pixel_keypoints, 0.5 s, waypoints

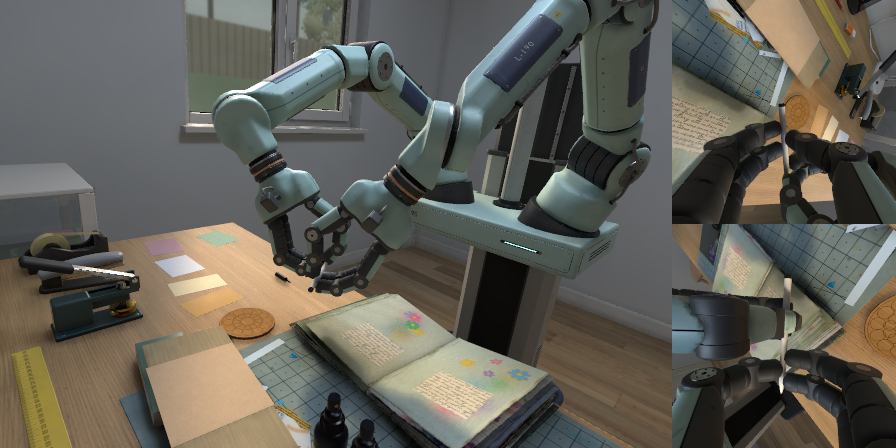R -18 70 662, 50 86 14, -84 43 33, 0, tips 0 -13 158, 15 10 160, -15 10 160. L -22 79 606, -62 70 35, -75 -66 -2, 1, tips 0 13 176, 15 -11 177, -15 -11 178. Camera 382, 8 -95 -30

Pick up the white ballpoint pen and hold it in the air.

R454470500496553498482562502t500495500i500505500m500505500 L534493500481567500489577500t500476487i500519491m500521490
